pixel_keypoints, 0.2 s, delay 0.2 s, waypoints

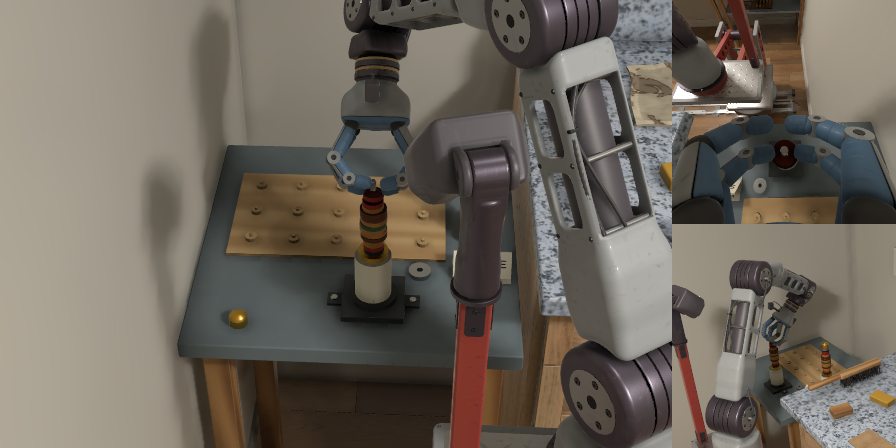R 48 -39 1476, -4 100 -9, -100 -3 7, 10, tips 18 -17 129, 18 9 127, -18 18 131, -18 -18 131. Camera 1118, -2 -77 -64

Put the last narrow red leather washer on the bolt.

R539327503557461502513459503t500490503i500519503m500510499r500490500
